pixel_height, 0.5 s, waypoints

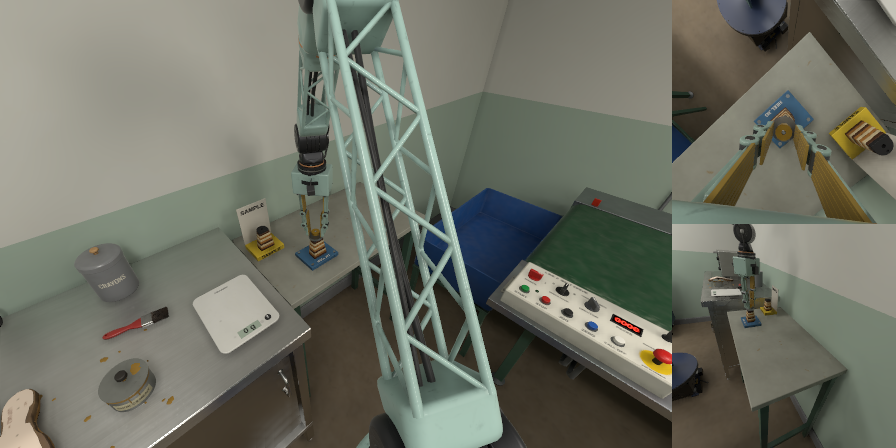R -75 646 829, 0 100 0, -99 0 15, 41. Camera 779, 0 60 80, 100 0 0

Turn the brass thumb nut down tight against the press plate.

R314228133500472500482
